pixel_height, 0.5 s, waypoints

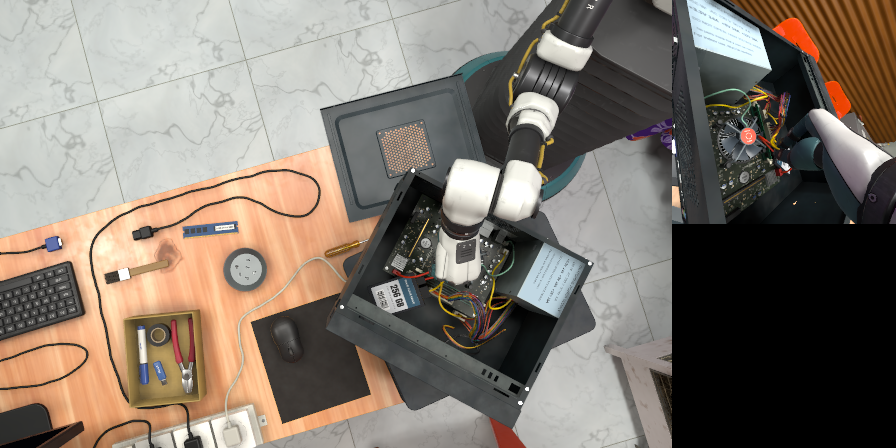R 199 946 -10, -18 98 -6, 25 -1 -97, 0, tips 15 43 125, 18 52 126, 6 45 63, -10 43 56, -22 42 51. Camera 1256, 0 100 6, 100 0 0

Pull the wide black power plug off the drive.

R441264305501497502518t500480499i498520499m500499511r500498506l501497506
